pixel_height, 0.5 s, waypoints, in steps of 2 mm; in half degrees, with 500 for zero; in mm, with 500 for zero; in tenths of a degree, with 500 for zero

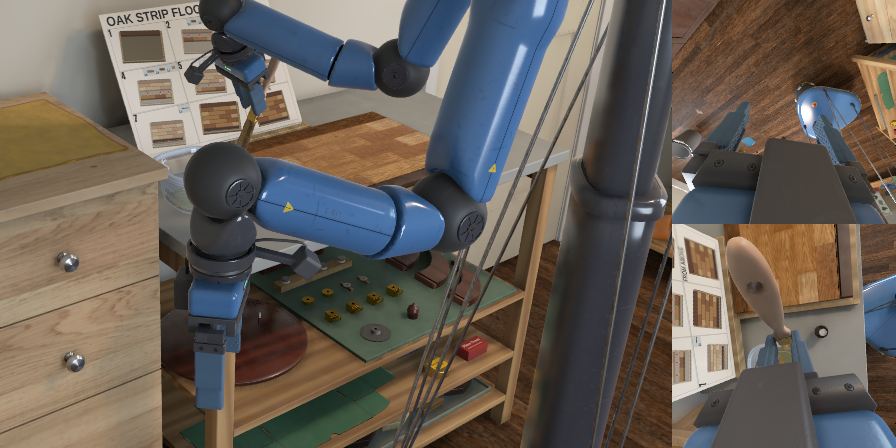R -111 620 1703, 24 88 41, 71 13 -69, 22. L -84 618 859, 0 100 0, 7 0 100, 94. Base. Camera 1626, 3 45 89, 100 -7 0

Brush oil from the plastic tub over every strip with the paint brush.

R203126476484488495478 L218367504 B500500500
